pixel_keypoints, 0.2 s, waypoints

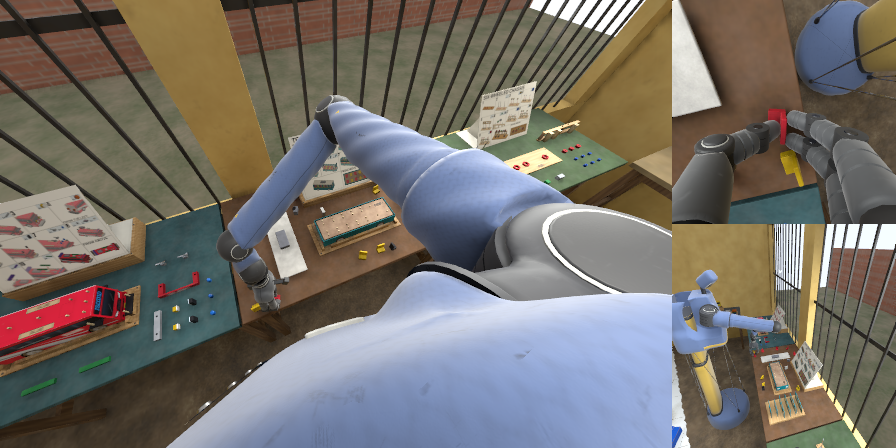R -240 285 858, 1 59 81, 11 80 -59, 5, tips 0 -15 176, 15 12 178, -15 12 178. Base. Head -27 57. Camera 918, 0 -55 -84

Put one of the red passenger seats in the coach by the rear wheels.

R429592500437606497437612505t500499500i500499500m500499500 B500500500
